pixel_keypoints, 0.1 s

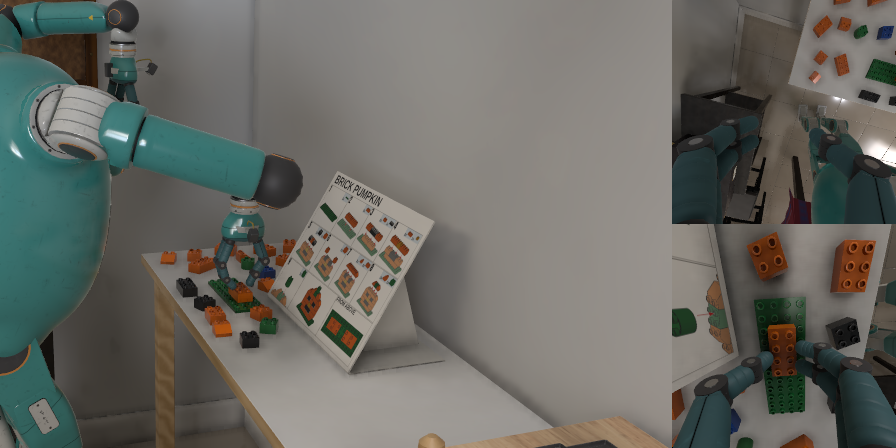R -197 115 1971, -7 96 25, -91 4 -41, 24, tips 0 -20 146, 12 20 147, -12 20 147. L -485 -236 2185, -5 96 27, 57 24 -78, 55, tips 0 37 146, 12 -36 147, -12 -36 147. Base. Camera 681, 4 -96 -26

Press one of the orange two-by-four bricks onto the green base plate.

R407506502412589501395591502t500504499i500498500m500498500 L288266500296349499281341501t500500500i500500500m500500500
